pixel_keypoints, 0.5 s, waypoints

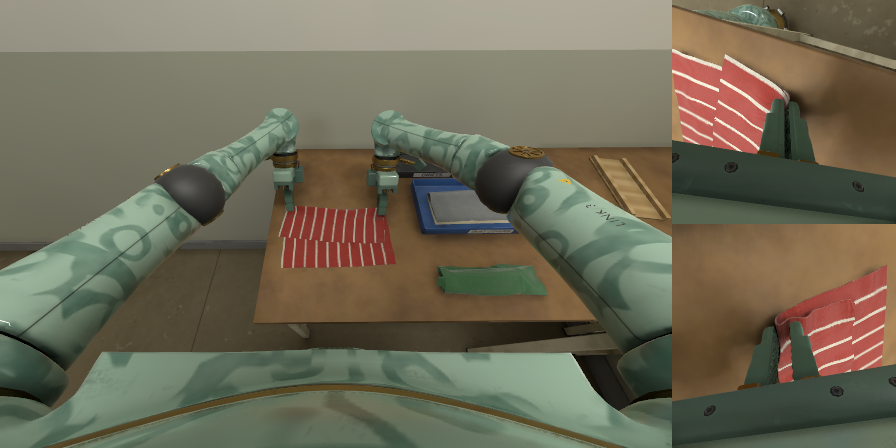R 129 -44 644, 2 84 54, 1 54 -84, 14. L -132 -52 652, 0 85 53, -1 -53 85, 2. Base. Head 0 58. Camera 546, 0 -53 -85

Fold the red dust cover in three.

R549409484542459513544472507 L449411499454468505453475494 B500501500 E500500
